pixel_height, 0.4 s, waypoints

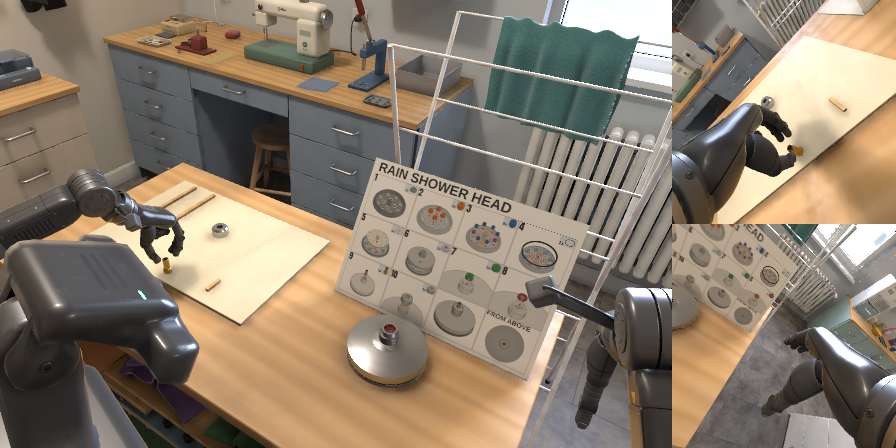R 329 494 374, 0 100 0, 55 0 84, 96, tips 15 -12 123, 21 106 124, 4 106 125, -13 107 122, -28 104 102. L -348 687 829, 0 100 0, -67 0 -74, 25, tips 15 -27 124, 24 -67 125, 6 -67 125, -10 -40 66, -22 -39 60. Base. Camera 748, 2 58 81, 100 -3 0

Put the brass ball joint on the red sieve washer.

R592380255 L165259043500499500501t500500500i500500501m500500501r500500500l500500500 B500500500
